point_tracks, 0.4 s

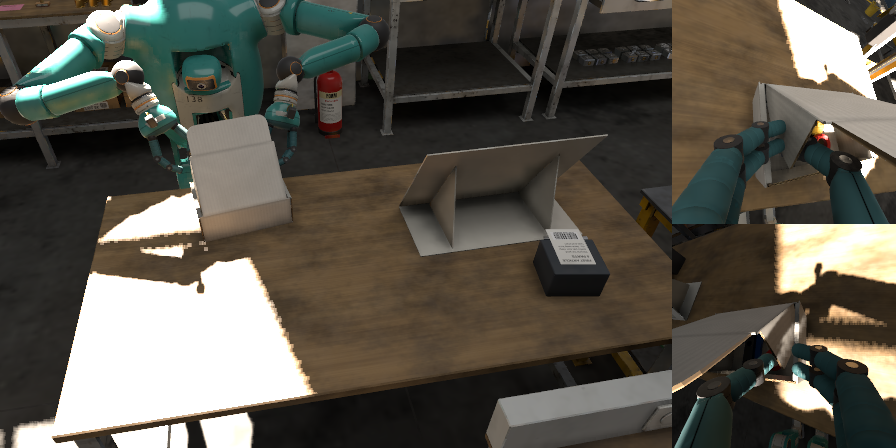R -371 -147 1298, 49 84 24, -85 52 -9, 18, tips 0 -19 146, 12 16 146, -12 16 147. L -154 -160 1358, -16 99 -1, -93 -16 -34, 0, tips 0 10 146, 12 -6 146, -12 -5 146. Base. Camera 902, 0 -75 -66
0: (154.7, 118.8, 1.270)
1: (189.4, 158.7, 1.300)
2: (175.7, 166.6, 1.297)
3: (0.000, -0.019, 0.146)
4: (0.012, 0.016, 0.146)
5: (-0.012, 0.016, 0.147)
10: (282.2, 113.9, 1.359)
11: (270.6, 159.5, 1.354)
12: (278.1, 161.1, 1.361)
13: (0.000, 0.010, 0.146)
14: (0.012, -0.006, 0.146)
15: (-0.012, -0.005, 0.146)
base: (0.000, 0.000, 0.000)

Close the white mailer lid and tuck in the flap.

0: (138.3, 98.8, 1.184)
1: (178.7, 139.3, 1.253)
2: (149.6, 154.1, 1.229)
3: (0.000, -0.037, 0.145)
4: (0.012, 0.035, 0.146)
5: (-0.012, 0.035, 0.146)
10: (282.2, 114.9, 1.359)
11: (270.4, 160.5, 1.356)
12: (278.0, 162.0, 1.362)
13: (0.000, -0.005, 0.138)
14: (0.012, 0.001, 0.144)
15: (-0.012, 0.009, 0.140)
